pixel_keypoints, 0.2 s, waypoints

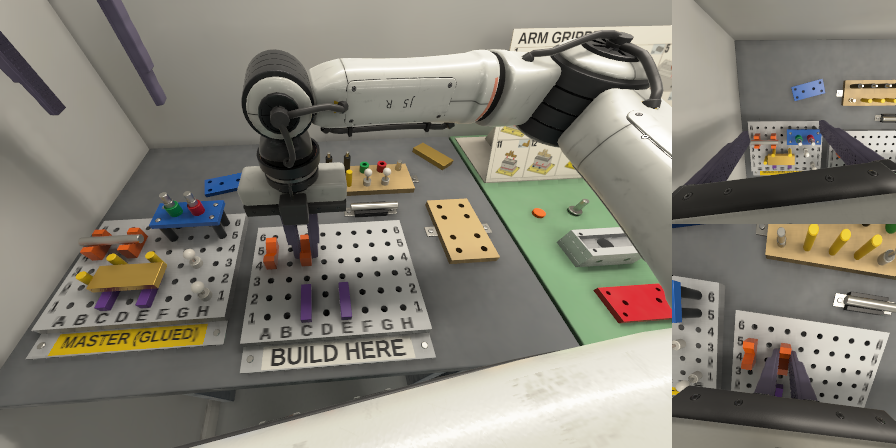R -52 44 431, 0 63 78, 100 -6 4, 18. L -333 -181 357, 0 63 78, 98 -16 13, 128. Base. Head -12 51. Camera 1252, 0 -63 -78

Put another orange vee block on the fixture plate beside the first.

R461466506463538506475537504
